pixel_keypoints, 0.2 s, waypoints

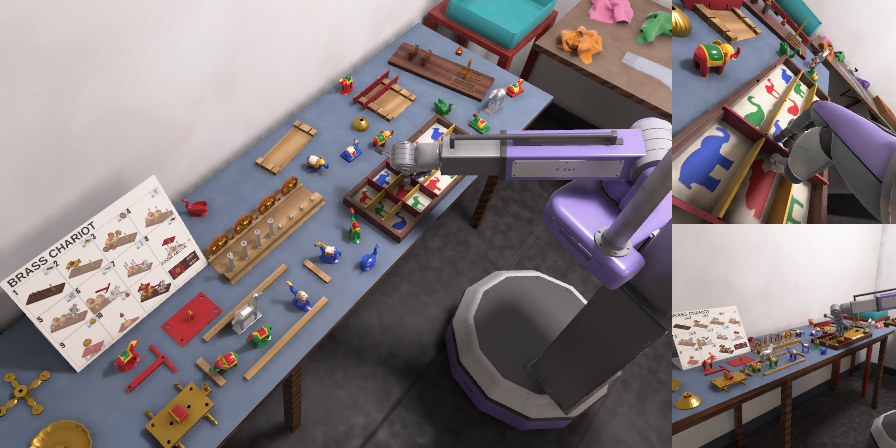R 232 -143 1781, -5 57 82, 64 -61 46, 17, tips 15 32 121, 24 63 123, 7 64 123, -9 31 78, -18 32 70. Base. Camera 1405, 5 -57 -82

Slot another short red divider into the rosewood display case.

R581379485573423487579416485t500500500i500499500m500500500r500500500l500500500 B500500500
